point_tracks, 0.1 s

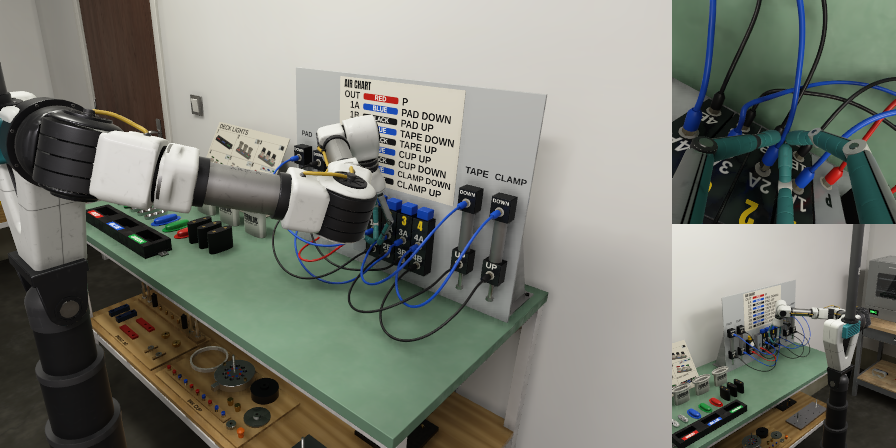R 102 38 1285, 15 83 54, -73 -27 62, 6, tips 0 -11 201, 7 5 201, -6 5 200. Base. Camera 668, 1 -92 -38
0: (369.3, 197.9, 1.221)
1: (378.5, 239.4, 1.277)
2: (370.8, 236.5, 1.293)
3: (0.000, -0.011, 0.201)
4: (0.007, 0.005, 0.201)
5: (-0.006, 0.005, 0.200)
base: (0.000, 0.000, 0.000)

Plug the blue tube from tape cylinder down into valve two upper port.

0: (370.3, 196.6, 1.225)
1: (378.6, 237.7, 1.283)
2: (372.6, 235.4, 1.295)
3: (0.000, -0.008, 0.199)
4: (0.004, 0.003, 0.199)
5: (-0.001, 0.001, 0.199)
